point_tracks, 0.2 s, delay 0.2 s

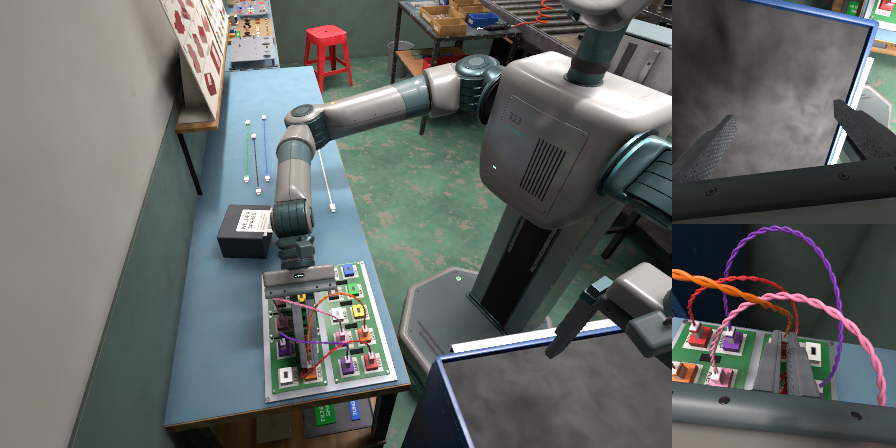R -49 246 682, 13 98 -12, -99 11 -13, 8. L 313 199 431, 1 72 70, -47 -61 63, 128. Base. Camera 1509, -1 -72 -70
0: (300.2, 291.7, 0.697)
1: (315.6, 356.9, 0.684)
2: (300.5, 359.4, 0.681)
10: (671.9, 345.8, 0.347)
11: (553.1, 344.0, 0.478)
12: (674.9, 462.1, 0.384)
base: (0.000, 0.000, 0.000)

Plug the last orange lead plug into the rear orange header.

0: (299.2, 295.5, 0.701)
1: (312.9, 360.4, 0.690)
2: (302.1, 362.2, 0.687)
10: (671.3, 345.3, 0.347)
11: (552.8, 343.6, 0.478)
12: (674.4, 461.5, 0.384)
base: (0.000, 0.000, -0.001)
